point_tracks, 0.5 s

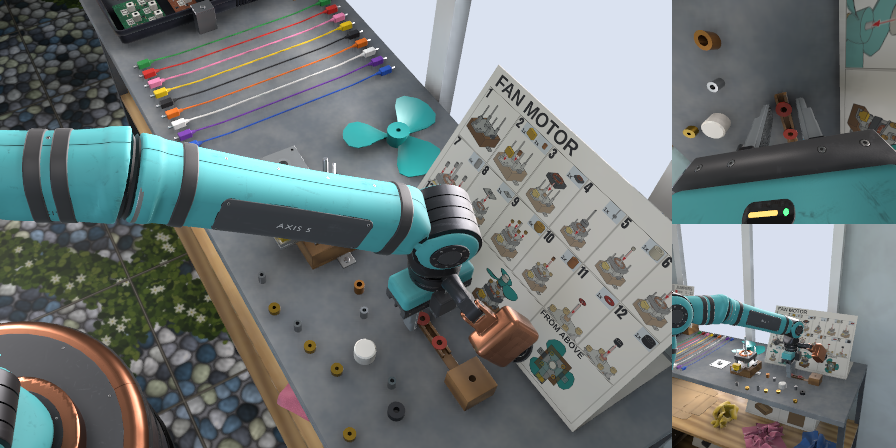R 129 135 1020, 0 59 81, 87 -40 29, 34. Camera 926, 0 -58 -81
0: (431.1, 271.1, 0.922)
1: (406.6, 321.9, 1.012)
2: (437.1, 306.1, 1.027)

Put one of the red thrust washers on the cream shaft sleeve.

0: (431.0, 271.2, 0.923)
1: (416.2, 317.0, 1.017)
2: (427.5, 311.2, 1.023)
